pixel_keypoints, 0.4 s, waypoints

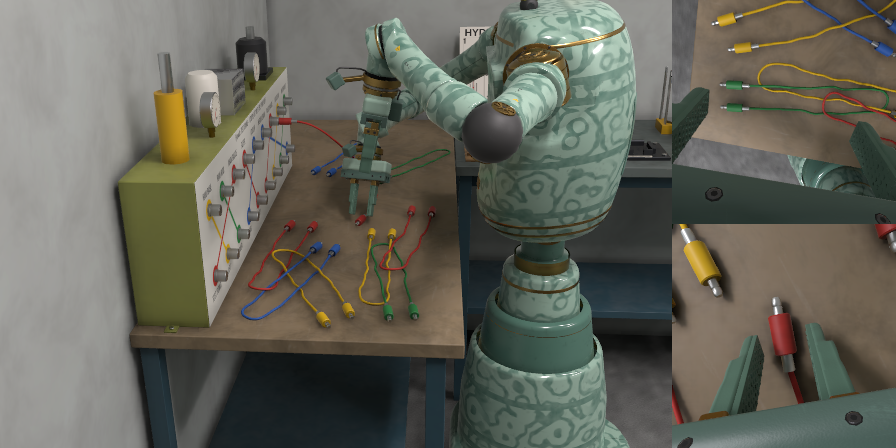R 61 -33 1973, -13 99 -2, -93 -11 36, 34. L 60 -126 1520, -15 90 40, 12 -38 92, 110. Base. Camera 1586, -3 -92 -39

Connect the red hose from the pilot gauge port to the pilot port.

R530415501534490501514487502 L542303500
